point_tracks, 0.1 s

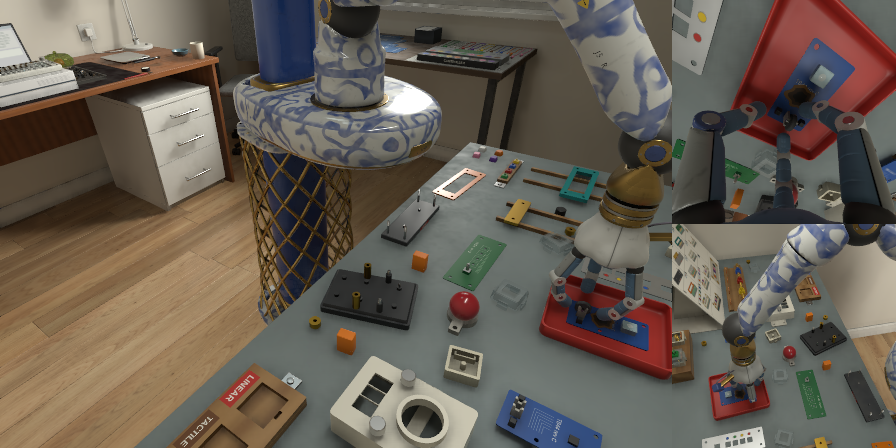R 376 112 627, 2 82 57, -51 50 -70, 43, tips 0 -32 146, 25 14 147, -25 14 147. Base. Camera 480, -2 -83 -56
0: (614.4, 233.0, 0.559)
1: (587.1, 285.0, 0.649)
2: (583.3, 311.0, 0.605)
3: (0.000, -0.032, 0.146)
4: (0.025, 0.014, 0.147)
5: (-0.025, 0.014, 0.147)
base: (0.000, 0.000, 0.000)

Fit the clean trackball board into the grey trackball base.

0: (619.5, 221.3, 0.548)
1: (591.0, 276.4, 0.638)
2: (587.6, 300.9, 0.596)
3: (0.000, -0.028, 0.146)
4: (0.024, 0.013, 0.146)
5: (-0.024, 0.014, 0.147)
